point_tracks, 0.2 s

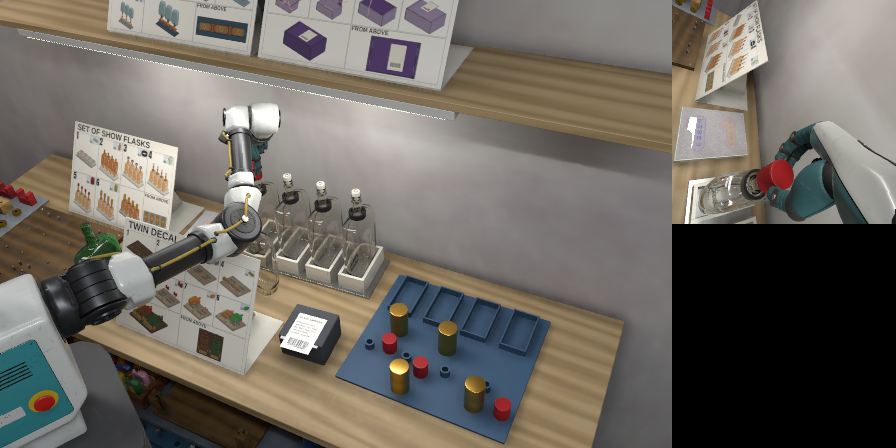R -220 -156 1785, 8 76 65, -48 -54 69, 28, tips 15 26 124, 24 69 125, 7 68 125, -9 40 61, -20 40 54. Base. Camera 1328, -8 -76 -65
0: (245.9, 126.9, 1.708)
1: (256.8, 169.2, 1.769)
2: (249.8, 160.8, 1.802)
3: (0.015, 0.026, 0.124)
4: (0.024, 0.069, 0.125)
5: (0.007, 0.068, 0.125)
6: (-0.009, 0.040, 0.061)
7: (-0.020, 0.040, 0.054)
base: (0.000, 0.000, 0.000)

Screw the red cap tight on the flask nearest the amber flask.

0: (246.1, 127.4, 1.709)
1: (254.7, 168.7, 1.774)
2: (252.1, 162.3, 1.798)
3: (0.018, 0.052, 0.115)
4: (0.022, 0.054, 0.121)
5: (0.005, 0.055, 0.120)
6: (-0.009, 0.041, 0.058)
7: (-0.021, 0.040, 0.053)
